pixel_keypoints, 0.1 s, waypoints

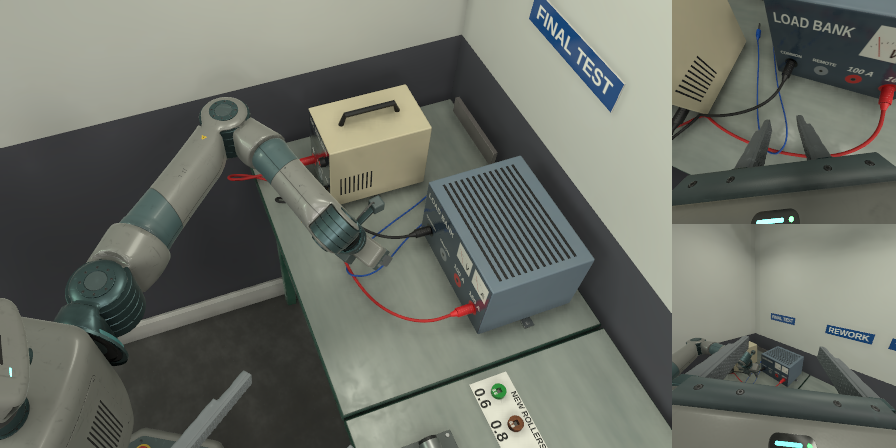R -46 211 673, 56 -63 54, 82 49 -29, 128. L 89 63 1384, 35 21 91, 73 55 -41, 47. Base. Camera 1250, -1 -59 -81

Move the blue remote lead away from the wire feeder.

R382898500402734500513852500 L524529512550555513533535509
